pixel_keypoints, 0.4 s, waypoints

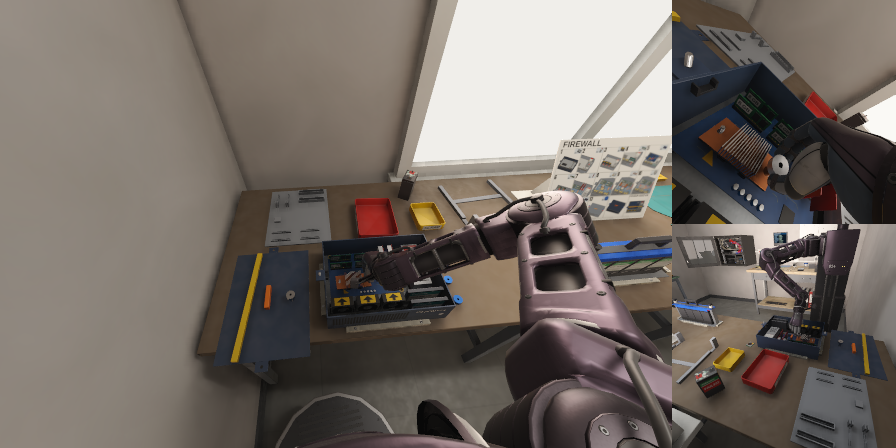R 95 148 680, 0 67 74, -11 -74 67, 19, tips 12 23 104, 20 54 105, 5 53 105, -8 34 54, -18 33 49. Base. Head -12 48. Camera 662, 0 -67 -74

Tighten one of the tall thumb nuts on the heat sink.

R536538501530578509532569492t501516495i499491497m500492497r500500497l501500497 B500500500
